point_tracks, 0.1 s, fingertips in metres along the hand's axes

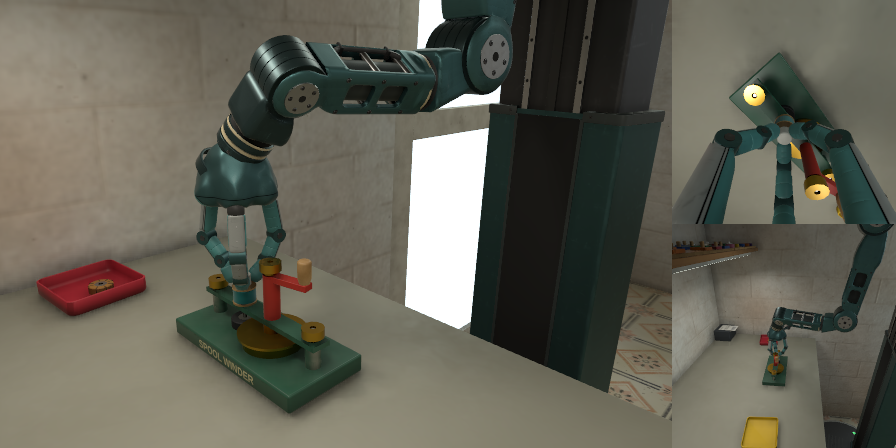R -114 61 611, 0 95 31, 92 12 -37, 13, tips 0 -14 152, 13 8 152, -13 8 151. Base. Camera 340, 0 -95 -31
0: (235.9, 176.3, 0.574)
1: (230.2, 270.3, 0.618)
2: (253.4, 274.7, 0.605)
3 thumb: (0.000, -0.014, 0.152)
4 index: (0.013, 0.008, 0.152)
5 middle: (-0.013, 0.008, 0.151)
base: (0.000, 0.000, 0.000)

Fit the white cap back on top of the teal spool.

0: (236.2, 177.3, 0.575)
1: (229.9, 271.0, 0.618)
2: (254.3, 275.6, 0.605)
3 thumb: (0.000, -0.015, 0.151)
4 index: (0.014, 0.009, 0.152)
5 middle: (-0.014, 0.009, 0.151)
